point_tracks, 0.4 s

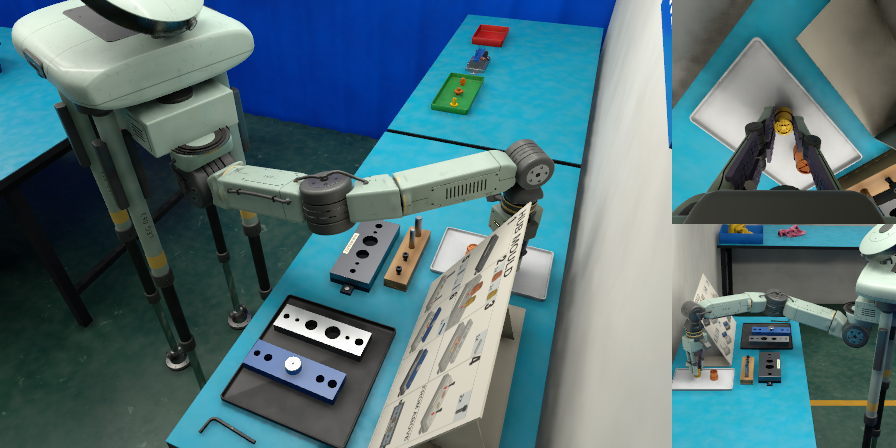R 354 79 1076, 4 76 65, -92 28 -26, 23. Base. Camera 1620, -4 -76 -65
0: (514.2, 216.8, 0.998)
1: (512.2, 257.5, 1.081)
2: (495.2, 263.6, 1.070)
base: (0.000, 0.000, 0.000)

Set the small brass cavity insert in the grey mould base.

0: (515.5, 199.4, 0.973)
1: (508.8, 244.1, 1.054)
2: (500.6, 246.9, 1.049)
